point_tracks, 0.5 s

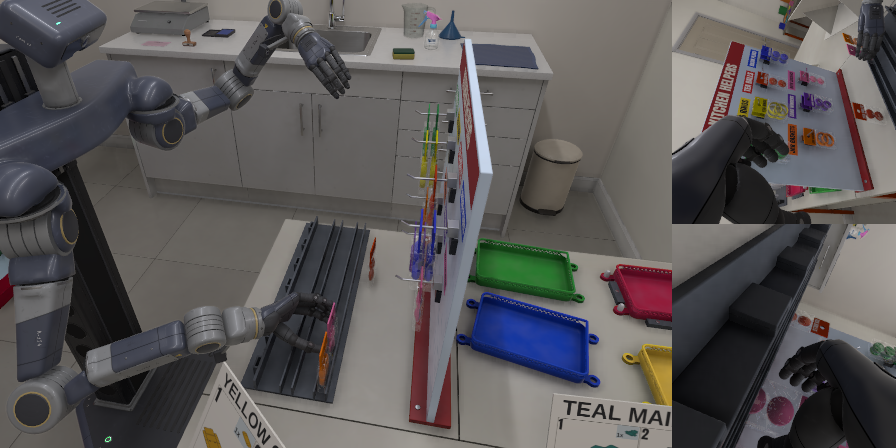R -28 220 921, 90 42 6, 22 -59 78, 64, tips 14 7 124, 21 85 125, 3 86 126, -13 86 121, -27 88 109. L -3 -329 1112, 59 70 39, -12 -41 91, 64, tips 15 -7 125, 21 -86 126, 4 -86 125, -12 -86 122, -27 -89 109. Base. Camera 788, 0 -80 -60
0: (267.4, 307.2, 0.914)
1: (316.2, 348.1, 0.888)
2: (326.3, 316.1, 0.953)
3: (0.014, 0.007, 0.124)
4: (0.021, 0.085, 0.125)
5: (0.003, 0.086, 0.126)
6: (-0.013, 0.086, 0.121)
7: (-0.027, 0.088, 0.109)
10: (303.7, 46.5, 1.064)
11: (331.9, 86.3, 1.149)
12: (336.0, 91.0, 1.074)
13: (0.015, -0.007, 0.125)
14: (0.021, -0.086, 0.126)
15: (0.004, -0.086, 0.125)
16: (-0.012, -0.086, 0.122)
17: (-0.027, -0.089, 0.109)
base: (0.000, 0.000, 0.000)

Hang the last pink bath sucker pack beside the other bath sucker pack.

0: (272.5, 309.3, 0.914)
1: (321.4, 350.3, 0.888)
2: (331.3, 318.1, 0.953)
6: (-0.013, 0.085, 0.122)
10: (303.6, 46.5, 1.065)
11: (331.9, 86.3, 1.150)
12: (335.9, 90.9, 1.074)
15: (0.004, -0.085, 0.125)
16: (-0.012, -0.087, 0.122)
